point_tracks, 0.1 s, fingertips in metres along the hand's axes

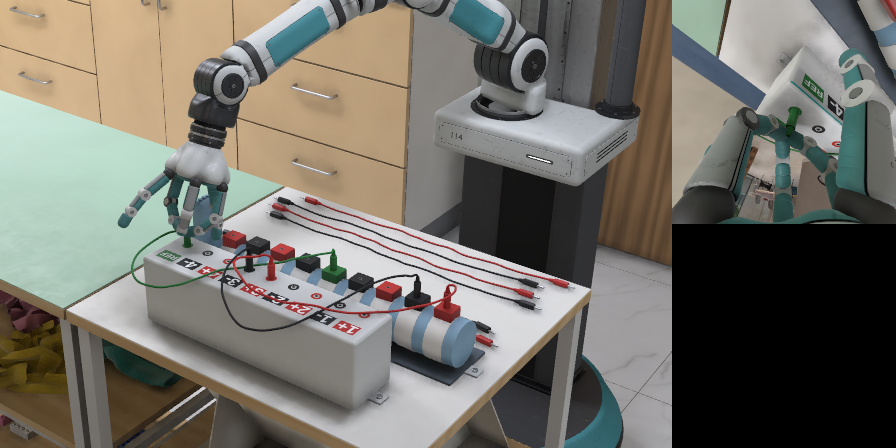R -249 15 1811, -26 96 11, 65 26 -71, 0, tips 0 -6 133, 93 -30 144, 4 5 136, -6 5 135, -92 -30 144. Base. Camera 1006, 1 -89 -46
0: (199.5, 160.7, 1.798)
1: (177.6, 230.6, 1.818)
2: (184.4, 233.9, 1.804)
3 thumb: (0.000, -0.006, 0.133)
4 index: (0.093, -0.030, 0.144)
5 middle: (0.004, 0.005, 0.136)
6 ring: (-0.006, 0.005, 0.135)
7 little: (-0.092, -0.030, 0.144)
base: (0.000, 0.000, 0.000)

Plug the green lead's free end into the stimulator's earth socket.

0: (199.3, 158.4, 1.796)
1: (177.6, 228.5, 1.817)
2: (184.5, 231.8, 1.803)
3 thumb: (0.000, -0.013, 0.131)
4 index: (0.107, -0.035, 0.134)
5 middle: (0.007, 0.011, 0.132)
6 ring: (-0.007, 0.010, 0.131)
7 little: (-0.109, -0.035, 0.132)
